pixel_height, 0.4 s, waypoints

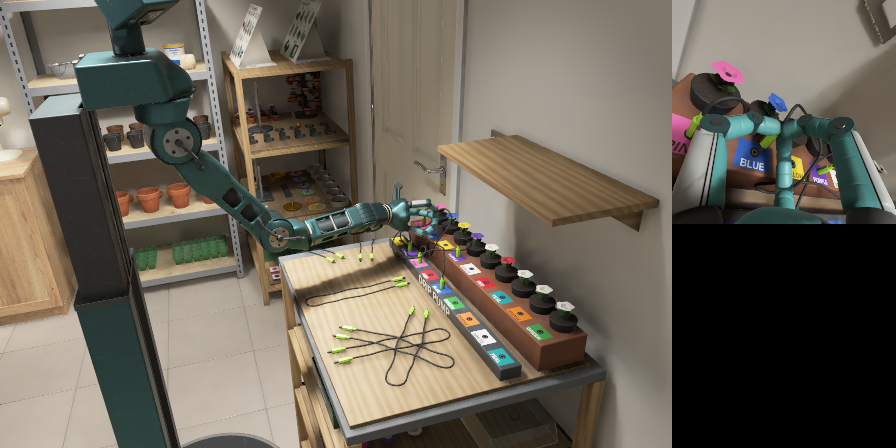R 260 671 1430, 98 16 7, 10 -21 -97, 2, tips 0 -14 137, 5 3 136, -8 4 137. Base. Camera 808, -2 43 90, 100 5 0

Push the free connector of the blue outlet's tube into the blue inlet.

R438222120501500500498t500506496i493496494m507496495
